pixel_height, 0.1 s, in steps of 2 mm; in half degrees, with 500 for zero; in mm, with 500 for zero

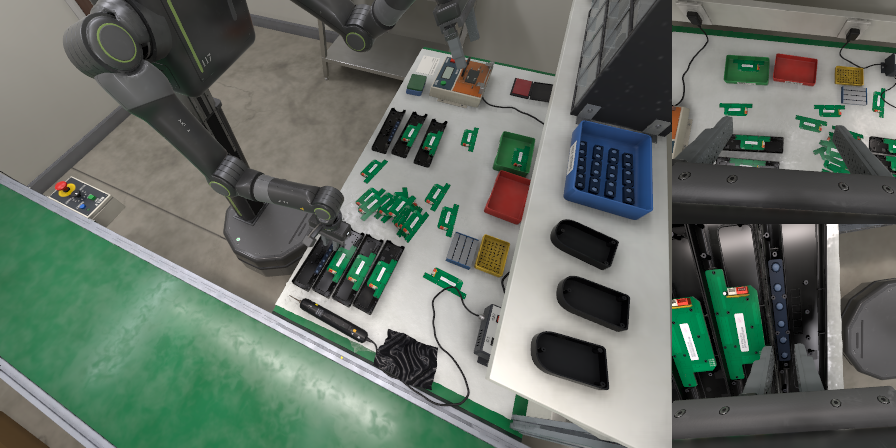R -67 828 392, -4 100 -6, -87 0 49, 23. L 287 444 715, 47 85 -24, -44 0 -90, 110. Camera 1623, -5 87 49, 100 6 0

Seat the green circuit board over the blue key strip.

R331243397 L467048590
